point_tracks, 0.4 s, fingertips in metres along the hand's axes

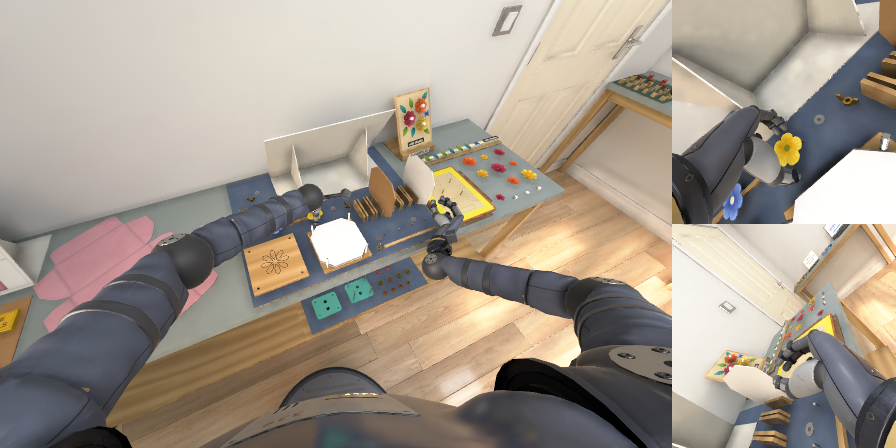R 322 -68 776, -24 -78 58, 97 -20 15, 13, tips 15 33 124, 24 61 126, 6 61 126, -10 40 66, -21 39 60. L -74 -39 845, -1 58 82, 19 80 -56, 65, tips 15 -6 125, 24 -86 125, 7 -87 126, -10 -40 66, -21 -39 60. Base. Head -8 53. Camera 679, 0 -60 -80
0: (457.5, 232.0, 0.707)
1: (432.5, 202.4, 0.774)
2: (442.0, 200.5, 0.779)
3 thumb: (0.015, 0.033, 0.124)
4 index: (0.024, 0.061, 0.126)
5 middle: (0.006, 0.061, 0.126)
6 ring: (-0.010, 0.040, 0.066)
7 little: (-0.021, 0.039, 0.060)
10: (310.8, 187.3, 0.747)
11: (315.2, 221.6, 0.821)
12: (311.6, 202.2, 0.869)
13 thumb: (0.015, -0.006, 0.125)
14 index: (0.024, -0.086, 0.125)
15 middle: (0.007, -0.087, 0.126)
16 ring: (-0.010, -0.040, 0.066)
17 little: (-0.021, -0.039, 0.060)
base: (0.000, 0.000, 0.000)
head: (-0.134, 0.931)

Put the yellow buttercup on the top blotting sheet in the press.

0: (457.4, 231.9, 0.708)
1: (432.5, 202.4, 0.774)
2: (441.9, 200.4, 0.779)
10: (310.8, 186.8, 0.746)
11: (314.9, 219.3, 0.824)
12: (311.9, 203.4, 0.864)
13 thumb: (0.015, -0.013, 0.125)
14 index: (0.024, -0.077, 0.125)
15 middle: (0.007, -0.078, 0.126)
17 little: (-0.021, -0.039, 0.059)
head: (-0.131, 0.931)
